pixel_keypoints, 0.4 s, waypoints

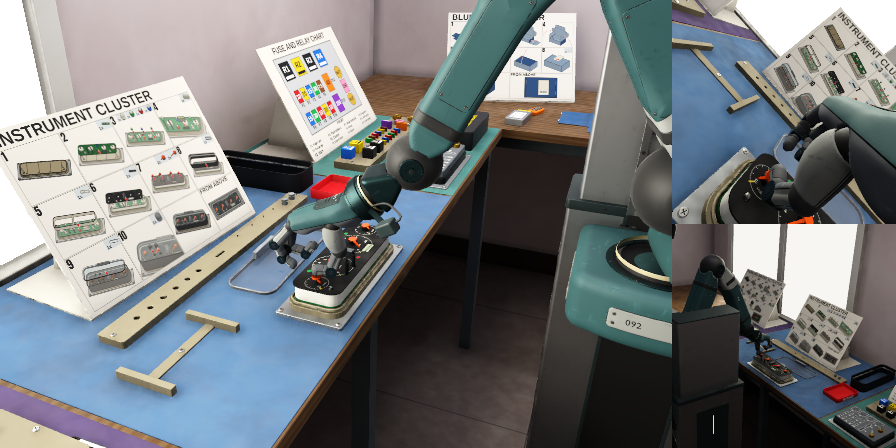R -48 72 904, -19 86 46, -95 -27 11, 11, tips 17 29 107, 17 65 108, 7 43 74. Base. Camera 514, -1 -90 -43

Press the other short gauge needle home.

R481477507479587506456577507t500500500i500500500m500500499 B500500500
